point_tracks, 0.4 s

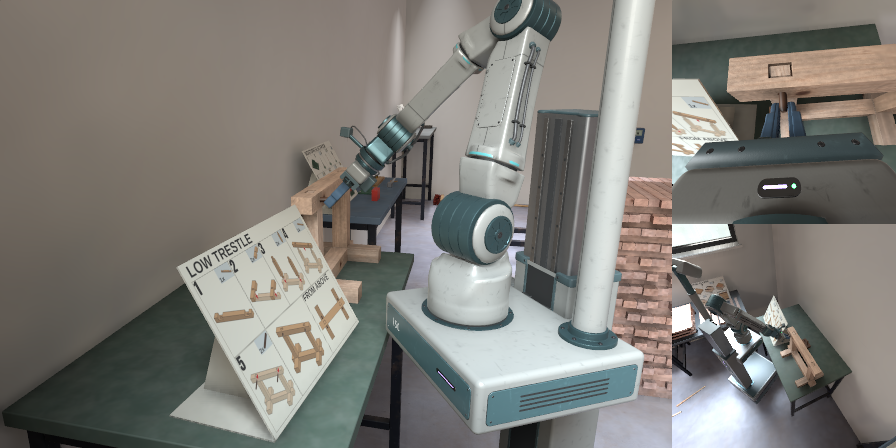R -12 -56 1237, -66 66 35, 24 -26 94, 11. Base. Camera 526, 0 -96 -27
0: (364.2, 164.8, 1.195)
1: (328.5, 201.3, 1.222)
2: (331.7, 198.5, 1.251)
base: (0.000, 0.000, 0.000)

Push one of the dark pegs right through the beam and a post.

0: (362.0, 164.2, 1.195)
1: (327.0, 200.1, 1.228)
2: (329.1, 198.4, 1.247)
